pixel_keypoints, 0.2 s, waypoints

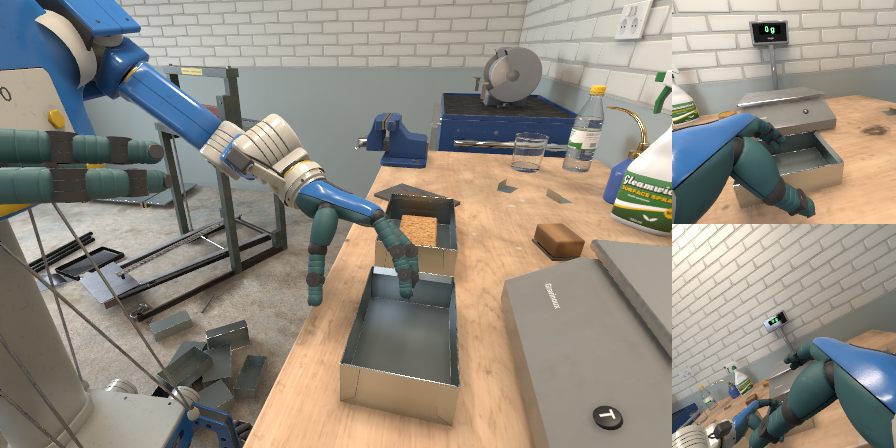R -160 -40 247, 59 -14 79, 80 7 -59, 96, tips 15 -12 123, 21 106 124, 4 106 125. L 26 72 401, 9 97 -24, -97 13 18, 86, tips 15 4 125, 21 -98 125, 5 -96 126. Camera 309, -1 -90 -44

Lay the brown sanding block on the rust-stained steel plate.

R072414500234414500307408500 L516396482478557508581539479t500508498i501492499m500490499
